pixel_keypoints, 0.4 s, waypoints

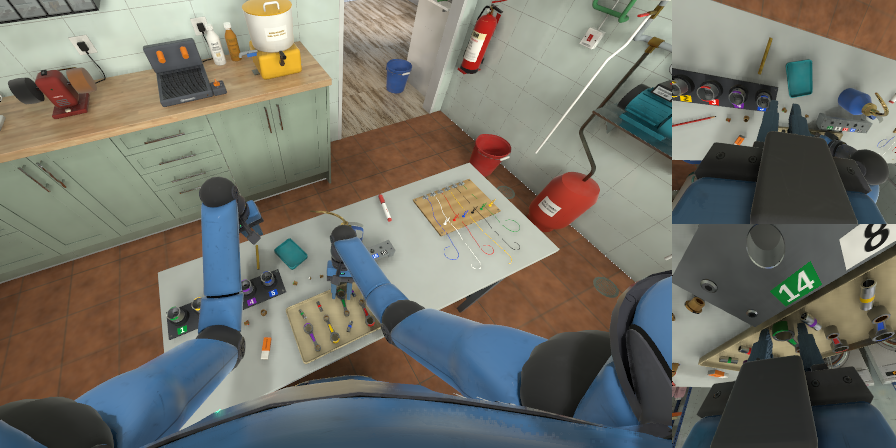R 18 234 913, -2 87 49, 100 4 -3, 38. L -239 24 800, 7 40 91, 89 -44 13, 18. Base. Camera 1725, 0 -57 -82

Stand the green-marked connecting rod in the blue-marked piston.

R505560500502602500507602501 B500500500
